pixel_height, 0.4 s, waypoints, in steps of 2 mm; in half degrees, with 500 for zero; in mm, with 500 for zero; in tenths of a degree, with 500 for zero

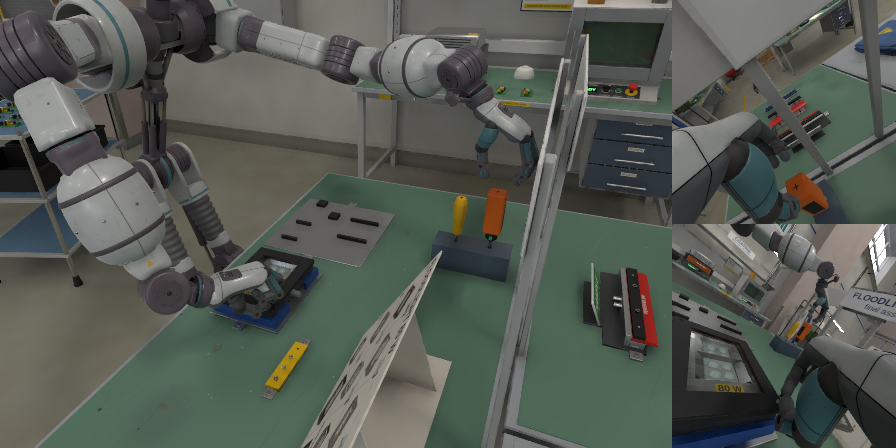R -162 687 808, 42 88 21, 78 -47 40, 0, tips 24 47 133, 28 67 135, 9 55 80. L 364 478 1000, 0 100 -1, -91 1 41, 52, tips 21 -22 153, 33 -94 155, 9 -94 154. Base. Camera 1550, -2 51 86, 100 3 0

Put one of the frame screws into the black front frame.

R271305432502500495501t500504498i501496498m500501499 L501173536500500500501t500500500i500500500m500500500 B500500500
